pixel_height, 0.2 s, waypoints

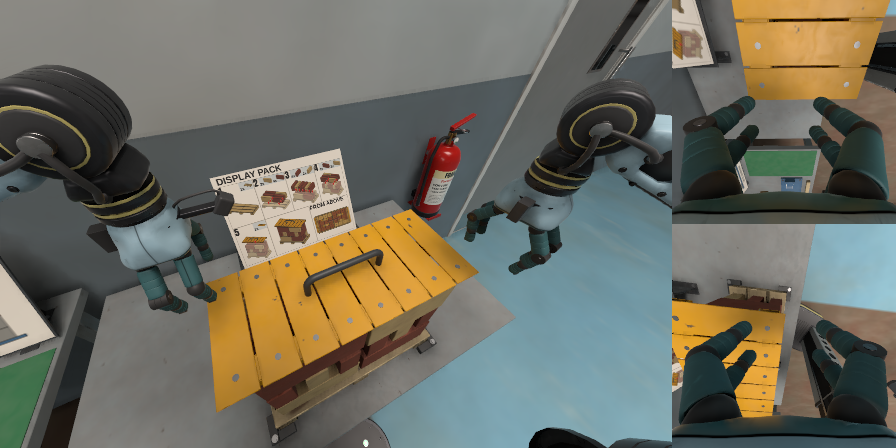R 291 313 256, 0 100 0, 55 0 -84, 66, tips 18 -41 131, 19 41 131, -19 42 131, -19 -41 131. L -208 288 177, 0 100 0, 42 0 -91, 60, tips 19 38 131, 19 -38 131, -19 -38 131, -19 38 131. Base. Camera 780, 0 71 71, 100 0 0

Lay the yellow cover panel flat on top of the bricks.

done
